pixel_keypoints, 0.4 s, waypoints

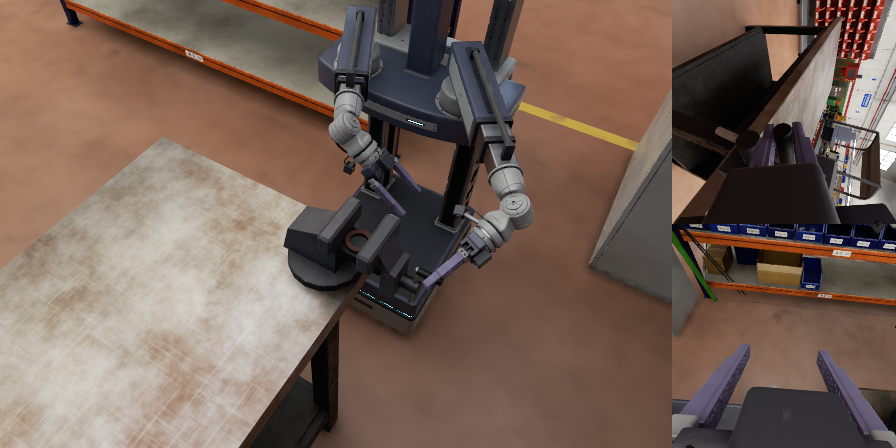R 181 -60 1357, 67 71 22, -52 66 -54, 76. L 198 125 1144, -77 63 1, -23 -27 -93, 18. Camera 1088, 0 -63 -78

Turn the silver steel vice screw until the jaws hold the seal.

R541408500579444500562480500 L641520520597572528599575522
